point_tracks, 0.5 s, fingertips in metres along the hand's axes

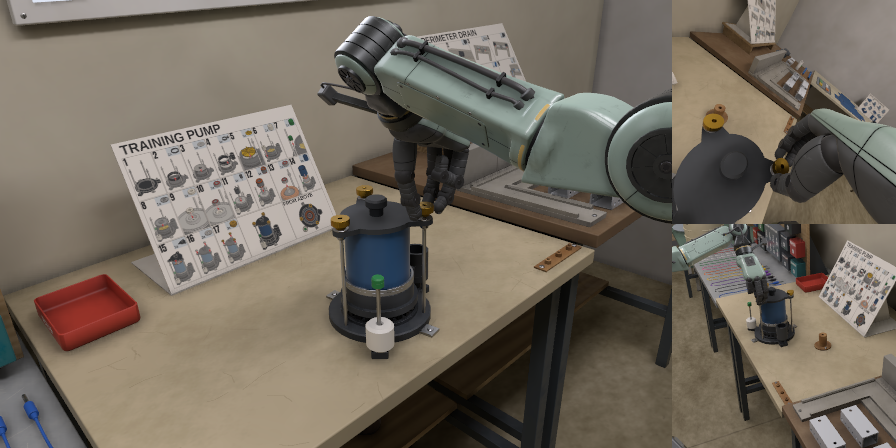R 134 -30 820, 5 91 41, 75 -31 59, 22, tips 19 34 149, 31 75 149, 8 75 149, -14 52 67. Base. Camera 516, -6 -91 -40
0: (425.3, 124.0, 0.770)
1: (414.9, 206.9, 0.807)
2: (433.1, 198.9, 0.832)
3 thumb: (0.019, 0.034, 0.149)
4 index: (0.031, 0.075, 0.149)
5 middle: (0.008, 0.075, 0.149)
6 ring: (-0.014, 0.052, 0.067)
base: (0.000, 0.000, 0.000)

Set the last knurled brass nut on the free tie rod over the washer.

0: (424.8, 124.6, 0.772)
1: (411.1, 208.9, 0.803)
2: (436.2, 197.9, 0.837)
3 thumb: (0.020, 0.026, 0.148)
4 index: (0.031, 0.084, 0.149)
5 middle: (0.008, 0.084, 0.149)
6 ring: (-0.014, 0.051, 0.073)
